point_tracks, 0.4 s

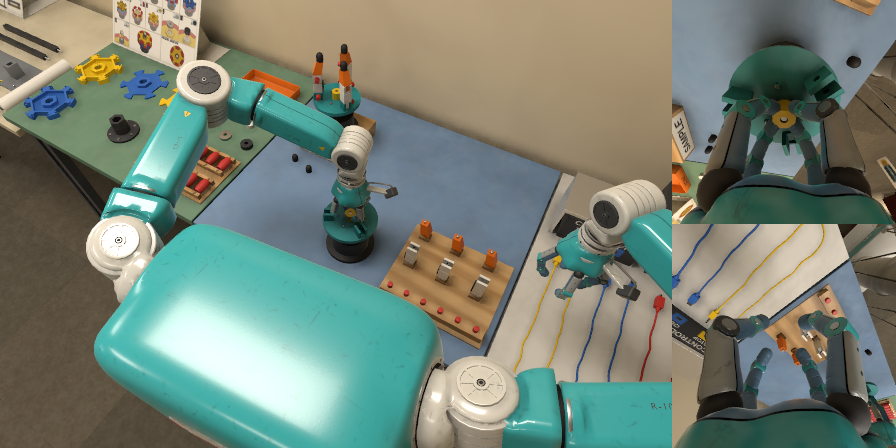R 415 98 782, 2 57 82, -91 -33 25, 46, tips 0 -30 123, 29 0 123, 0 29 123, -29 0 123. L 34 -25 1000, 1 55 83, 49 72 -49, 17, tips 0 15 122, 15 0 122, 0 -15 121, -16 0 122. Base. Camera 932, -2 -57 -82
0: (593.5, 241.8, 0.683)
1: (580.9, 283.3, 0.773)
2: (543.4, 270.1, 0.790)
3: (0.000, -0.030, 0.123)
4: (0.029, 0.000, 0.123)
5: (0.000, 0.029, 0.123)
6: (-0.029, 0.000, 0.123)
10: (350.5, 179.5, 0.900)
11: (353.6, 217.9, 0.991)
12: (345.5, 206.6, 1.009)
13: (0.000, 0.015, 0.122)
14: (0.015, 0.000, 0.122)
15: (0.000, -0.015, 0.121)
16: (-0.016, 0.000, 0.122)
base: (0.000, 0.000, 0.000)

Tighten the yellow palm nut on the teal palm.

0: (587.5, 241.8, 0.691)
1: (575.9, 283.1, 0.781)
2: (538.6, 269.7, 0.798)
4: (0.030, 0.000, 0.123)
5: (0.000, 0.030, 0.123)
6: (-0.030, 0.000, 0.123)
10: (350.4, 176.1, 0.890)
11: (354.2, 216.3, 0.979)
12: (344.7, 202.8, 1.001)
13: (0.000, 0.019, 0.122)
14: (0.019, 0.000, 0.122)
15: (0.000, -0.019, 0.121)
16: (-0.019, 0.000, 0.121)
base: (0.000, 0.000, -0.001)
